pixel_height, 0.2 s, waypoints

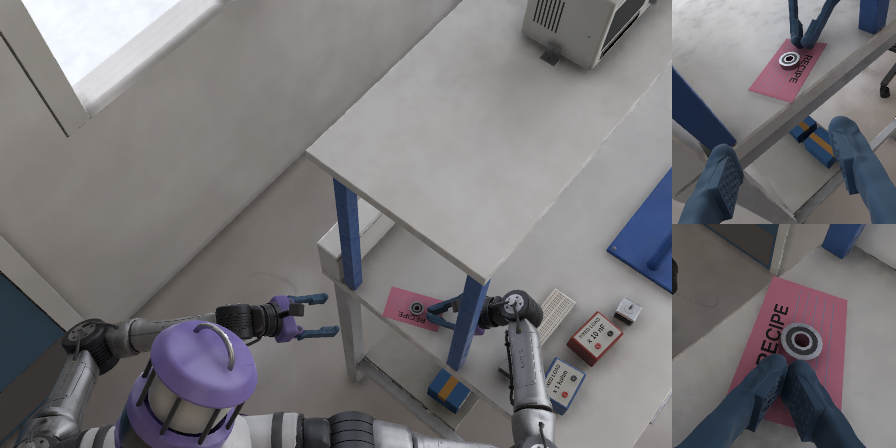R 127 1531 600, -79 57 21, 25 0 97, 0. L -106 1449 572, 81 52 27, 31 1 -95, 60. Camera 1549, -5 88 48, 100 6 0

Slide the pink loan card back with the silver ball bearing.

R436312006499504499500 L325314098500500500500
